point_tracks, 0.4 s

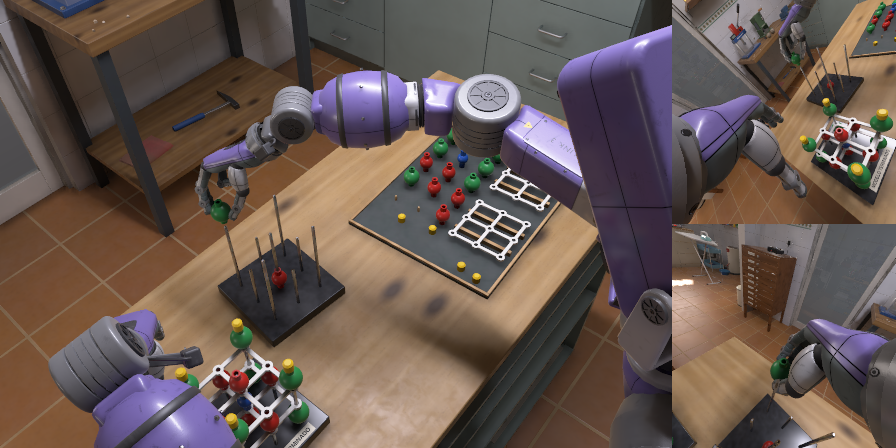R -197 -26 1060, -16 87 47, -91 -31 27, 27, tips 14 24 124, 24 67 125, 6 67 125, -10 43 56. L -231 191 802, 6 68 73, 30 68 -67, 96, tips 15 12 123, 21 -106 124, 4 -106 125, -13 -107 122. Base. Camera 978, -6 -68 -73
0: (225.3, 143.2, 1.003)
1: (232.2, 212.2, 1.054)
2: (208.5, 203.8, 1.066)
3: (0.014, 0.024, 0.124)
4: (0.024, 0.067, 0.125)
5: (0.006, 0.067, 0.125)
6: (-0.010, 0.043, 0.056)
10: (130.1, 317.1, 0.715)
11: (162.5, 409.4, 0.763)
12: (153.1, 334.1, 0.841)
13: (0.015, 0.012, 0.123)
14: (0.021, -0.106, 0.124)
15: (0.004, -0.106, 0.125)
16: (-0.013, -0.107, 0.122)
base: (0.000, 0.000, 0.000)

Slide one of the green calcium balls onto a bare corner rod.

0: (228.5, 148.5, 1.014)
1: (229.9, 215.7, 1.064)
2: (213.8, 209.9, 1.073)
3: (0.015, 0.035, 0.122)
4: (0.023, 0.060, 0.124)
5: (0.006, 0.063, 0.123)
6: (-0.010, 0.042, 0.056)
10: (130.2, 317.3, 0.715)
11: (162.5, 409.5, 0.763)
12: (153.2, 334.2, 0.841)
